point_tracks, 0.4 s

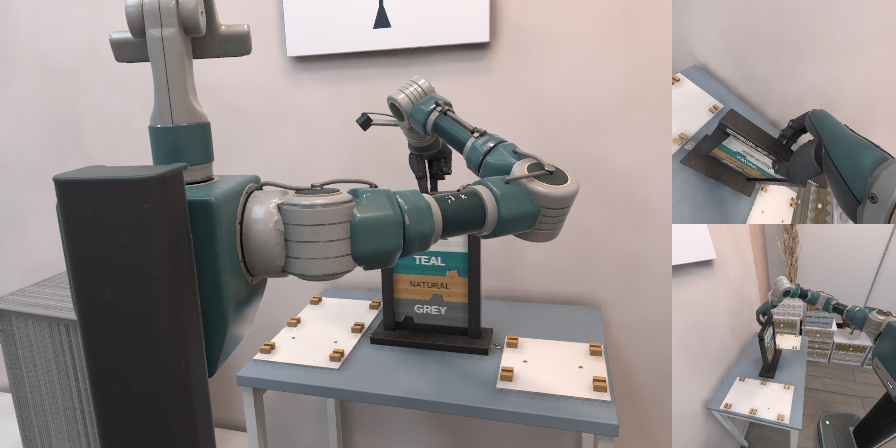R 187 -58 1224, 15 97 21, 32 -25 91, 21, tips 14 28 124, 23 63 125, 6 63 126, -10 43 56, -22 42 51. Base. Camera 1371, -6 -97 -24
0: (419.5, 135.9, 1.198)
1: (424.4, 196.5, 1.205)
2: (428.1, 192.5, 1.242)
3: (0.014, 0.028, 0.124)
4: (0.023, 0.063, 0.125)
5: (0.006, 0.063, 0.126)
6: (-0.010, 0.043, 0.056)
7: (-0.022, 0.042, 0.051)
base: (0.000, 0.000, 0.000)

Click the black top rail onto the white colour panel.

0: (425.8, 143.2, 1.199)
1: (425.9, 203.1, 1.216)
2: (428.2, 200.4, 1.240)
3: (0.015, 0.046, 0.119)
4: (0.022, 0.055, 0.123)
5: (0.006, 0.054, 0.122)
6: (-0.011, 0.043, 0.055)
7: (-0.021, 0.042, 0.051)
